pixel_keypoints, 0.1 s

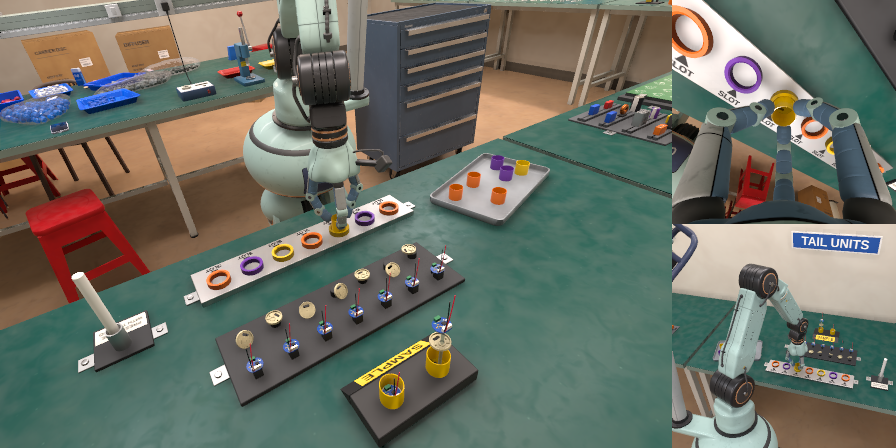R 4 -15 705, 9 82 57, -75 43 -50, 25, tips 0 -21 147, 18 10 147, -18 10 147. Base. Camera 439, -9 -82 -57

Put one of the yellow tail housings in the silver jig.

R495403504508484497495494509t500501499i496498499m504498499 B500500500
